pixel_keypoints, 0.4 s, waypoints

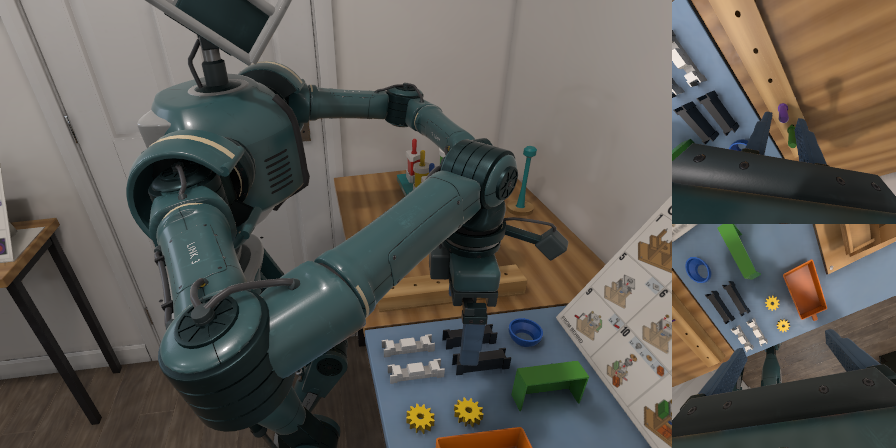R 164 123 562, 8 84 53, -11 54 -84, 110. L 265 53 899, 7 84 54, 52 -49 70, 33. Base. Camera 660, -7 -84 -53

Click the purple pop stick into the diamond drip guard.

R634527500618591500632699500 L628488526624555510621563536 B500501500
